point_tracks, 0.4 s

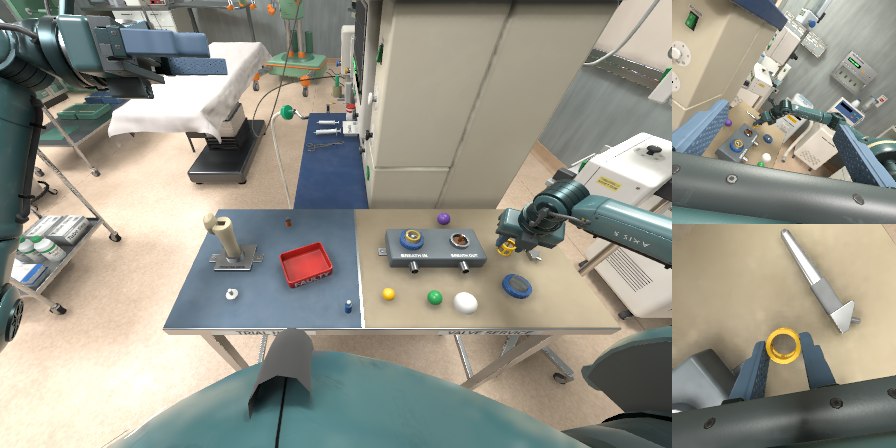R 435 51 645, 16 45 88, 90 30 -31, 33. L -159 -207 322, 98 -10 20, 22 37 -90, 110. Base. Head -9 46. Camera 536, 0 -69 -72
0: (533.6, 221.9, 0.539)
1: (496.9, 240.1, 0.653)
2: (520.5, 246.9, 0.637)
10: (96.6, 54.7, 0.298)
11: (193.3, 43.6, 0.263)
12: (217.6, 66.5, 0.381)
base: (0.000, 0.000, 0.000)
head: (-0.149, 0.803)

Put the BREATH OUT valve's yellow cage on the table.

0: (532.3, 223.9, 0.543)
1: (493.9, 241.0, 0.659)
2: (521.8, 249.1, 0.639)
